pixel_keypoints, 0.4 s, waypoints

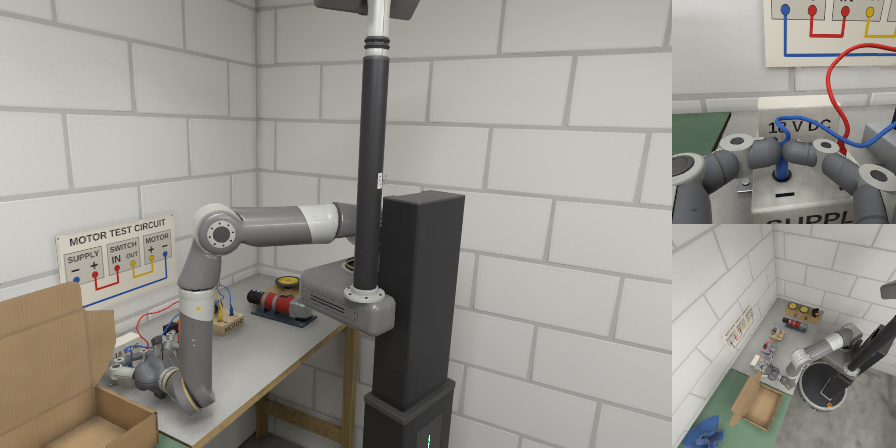R -558 361 1189, -82 -13 56, 58 -11 81, 0, tips 0 -14 157, 30 125 157, 0 8 160, -30 126 156. Base. Camera 1561, 3 -98 -22

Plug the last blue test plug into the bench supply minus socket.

R320720500291701501298697501t500508496i500501499m500486492r500501499 B500500500
